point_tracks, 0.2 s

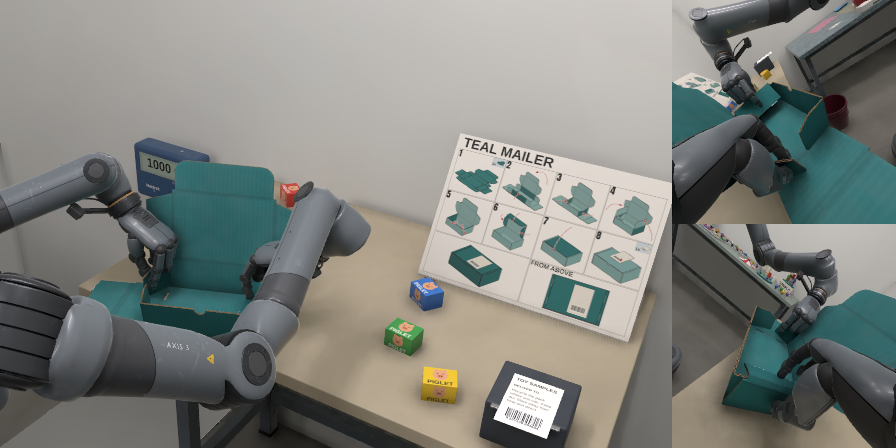R -128 131 1313, -22 82 53, -87 -41 27, 18, tips 15 24 123, 26 72 124, 6 44 65, -14 43 58. L -344 106 1371, -3 91 41, -94 -17 31, 0, tips 14 -38 122, 24 -48 124, 6 -45 63, -14 -43 56. Base. Camera 801, 5 -88 -48
0: (275.8, 241.9, 1.249)
1: (272.7, 299.9, 1.308)
2: (255.0, 290.8, 1.318)
3: (0.015, 0.024, 0.123)
4: (0.026, 0.072, 0.124)
5: (0.006, 0.044, 0.065)
6: (-0.014, 0.043, 0.058)
10: (147.6, 221.1, 1.322)
11: (148.1, 278.2, 1.374)
12: (157.2, 280.2, 1.368)
13: (0.014, -0.038, 0.122)
14: (0.024, -0.048, 0.124)
15: (0.006, -0.045, 0.063)
16: (-0.014, -0.043, 0.056)
base: (0.000, 0.000, 0.000)

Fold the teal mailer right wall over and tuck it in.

0: (284.2, 245.1, 1.245)
1: (274.6, 301.3, 1.308)
2: (253.3, 287.1, 1.317)
3: (0.017, 0.018, 0.124)
4: (0.027, 0.079, 0.125)
5: (0.006, 0.044, 0.071)
6: (-0.014, 0.042, 0.062)
10: (148.5, 225.1, 1.328)
11: (147.8, 282.4, 1.378)
12: (156.9, 284.5, 1.372)
13: (0.023, -0.073, 0.104)
14: (0.021, -0.014, 0.100)
16: (-0.013, -0.043, 0.056)
base: (0.000, 0.000, -0.001)
